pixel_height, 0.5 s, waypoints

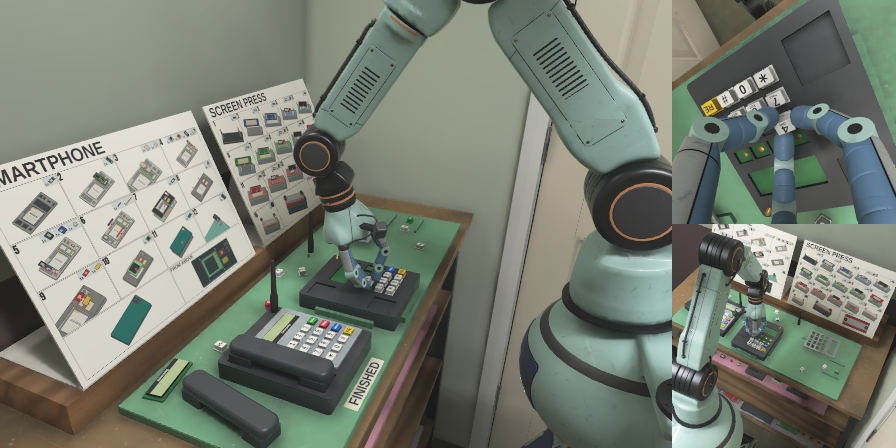R 66 463 795, 35 94 0, -93 34 -12, 13, tips 0 -14 147, 12 7 147, -14 8 147. Base. Camera 526, 1 41 91, 100 -2 0

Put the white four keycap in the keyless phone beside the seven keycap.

R364278058500500499487t500503499i496499498m503498499
